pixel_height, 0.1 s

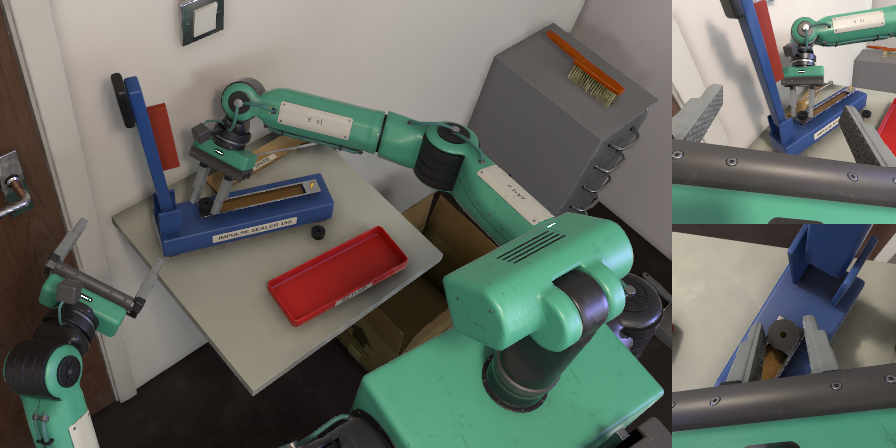R -104 1122 853, -28 81 -51, -88 0 48, 36. L -202 923 606, 28 7 96, 91 30 -28, 110. Base. Camera 1216, 10 80 59, 99 -12 0

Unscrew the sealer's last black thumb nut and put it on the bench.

R205201093500522500502 L118247293500500500500 B500500500
